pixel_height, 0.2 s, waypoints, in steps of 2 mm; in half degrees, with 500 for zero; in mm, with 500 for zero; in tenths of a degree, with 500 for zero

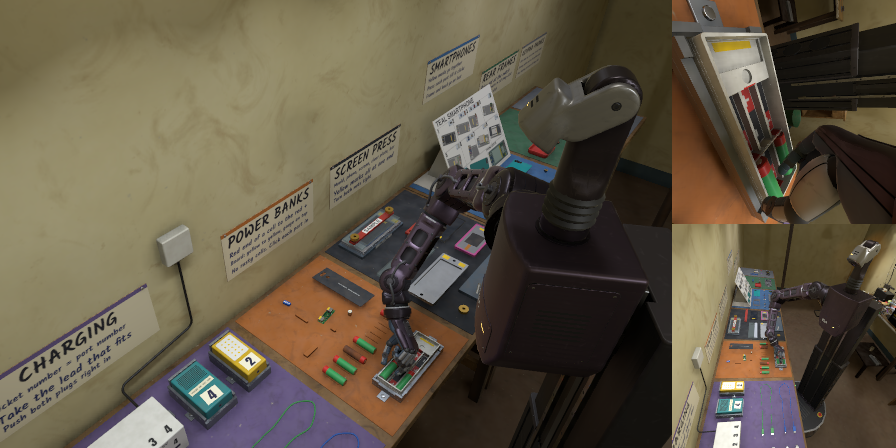R 150 1022 757, -48 78 -40, 76 14 -64, 16, tips 13 19 105, 13 59 106, 5 37 58, -8 35 51, -18 34 46. Base. Camera 1885, 1 62 79, 100 -2 0

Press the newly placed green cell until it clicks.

R391365432500500500499t500501500i499500500m500499504r500499503l500500502 B500500500
